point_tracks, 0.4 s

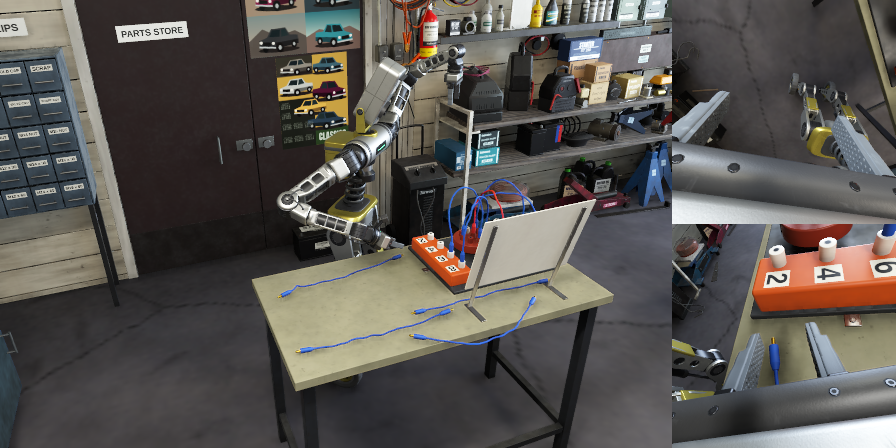R 240 76 2165, 75 23 62, 52 37 -77, 46. L 534 -568 2475, 4 89 45, -42 42 -80, 110. Base. Camera 1151, -4 -89 -45
0: (374.0, 235.4, 2.091)
1: (390.4, 238.9, 2.191)
2: (400.4, 245.4, 2.140)
10: (454.1, 71.2, 2.420)
11: (448.8, 101.6, 2.422)
12: (456.0, 94.8, 2.527)
base: (0.000, 0.000, 0.000)

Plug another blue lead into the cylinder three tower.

0: (373.9, 236.0, 2.098)
1: (390.2, 239.5, 2.198)
2: (400.2, 246.0, 2.147)
10: (454.1, 71.3, 2.420)
11: (448.8, 101.6, 2.422)
12: (456.0, 94.8, 2.526)
